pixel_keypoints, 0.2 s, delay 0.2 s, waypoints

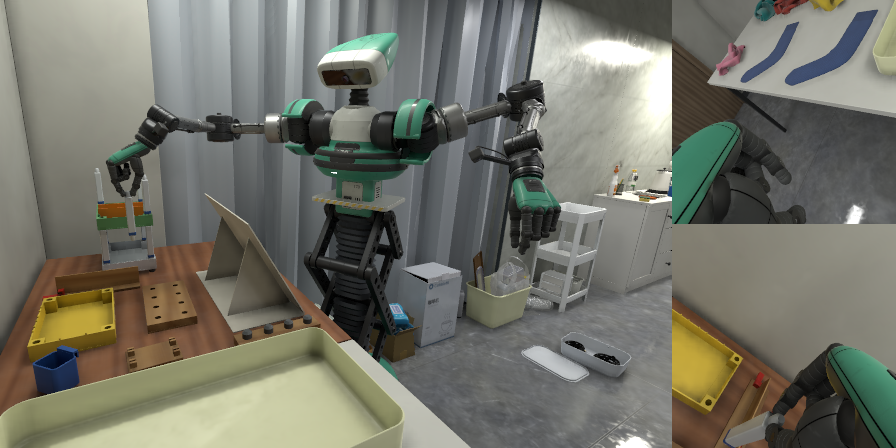R -563 -87 985, -5 97 25, -86 9 -51, 1, tips 15 34 124, 16 56 125, 7 45 63, -10 42 56, -22 42 51. L 370 42 739, -5 97 25, 9 -25 96, 11, tips 15 -28 124, 16 -65 125, 6 -43 74, -10 -41 66, -21 -39 60. Base. Camera 479, 4 -97 -25

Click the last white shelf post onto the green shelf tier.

R269360544276425539270426544t501513496i502488495m500500500r501499500l501499500 L692442500677525504685533496t500500501i500500500m500500500r500500500l500500500 B500500500
